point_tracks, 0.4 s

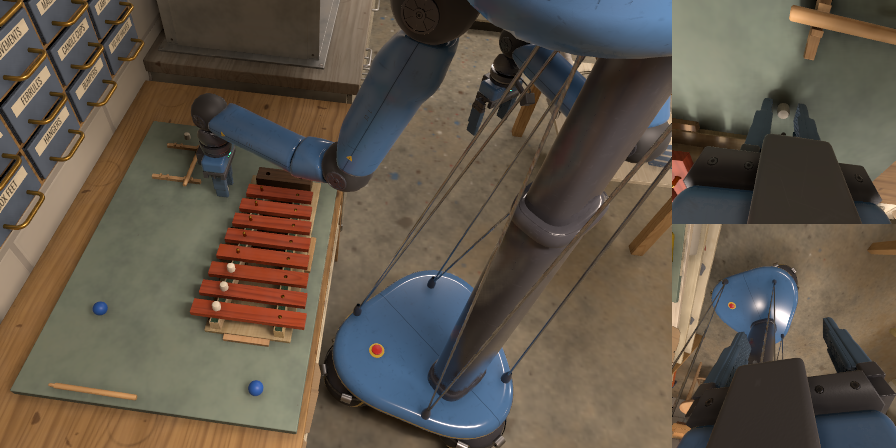R 377 -255 1238, -4 61 79, 83 -42 37, 94. L -266 -91 1193, -4 61 79, 13 -78 61, 30. Base. Camera 930, 4 -61 -79
0: (501.8, 79.7, 1.143)
1: (470.3, 128.3, 1.217)
2: (503.1, 112.4, 1.259)
10: (216.4, 148.2, 1.098)
11: (226.4, 177.5, 1.208)
12: (220.9, 192.7, 1.178)
base: (0.000, 0.000, 0.000)

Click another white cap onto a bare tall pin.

0: (501.8, 79.7, 1.143)
1: (470.3, 128.3, 1.217)
2: (503.2, 112.5, 1.259)
10: (216.5, 148.3, 1.099)
11: (224.8, 182.0, 1.200)
12: (222.6, 188.2, 1.187)
